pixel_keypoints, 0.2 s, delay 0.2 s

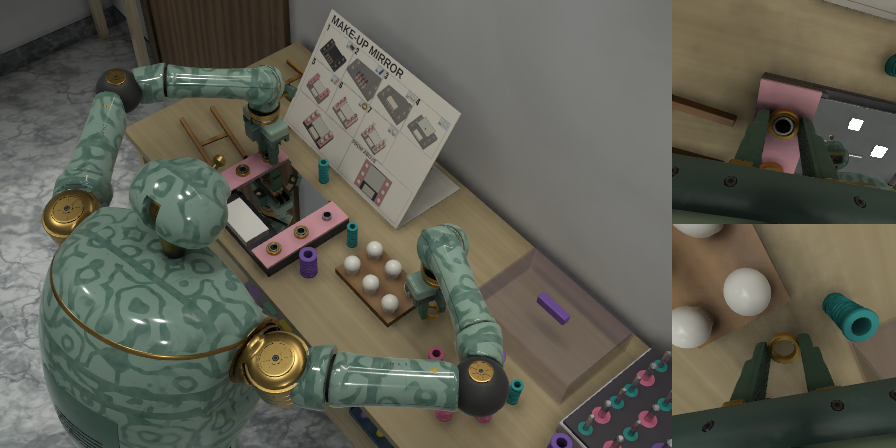R 191 169 1641, 0 62 79, 92 -31 24, 31. L -154 -160 1875, 0 62 79, 61 62 -49, 31. Base. Camera 1438, 0 -61 -79

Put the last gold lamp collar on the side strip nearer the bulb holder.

R589520478571576481592572478 L429336499439405498424381501
